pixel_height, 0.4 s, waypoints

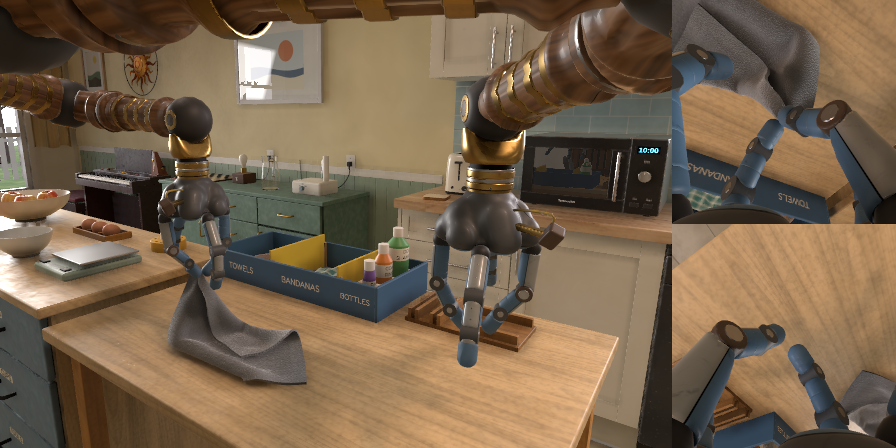R 197 279 621, 0 100 0, -93 0 38, 12, tips 0 -12 179, 138 0 162, 0 20 179, -139 0 161. L -264 296 893, 0 100 -1, -79 0 -61, 1, tips 0 5 176, 75 0 179, -1 -15 178, -139 0 161. Base. Camera 437, 0 23 97, 100 0 0

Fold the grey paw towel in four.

R479318159500500500501t500500500i501500500m500500499r500500500 L191286099500502500499t500490493i500500500m501513493r500500500 B500500500
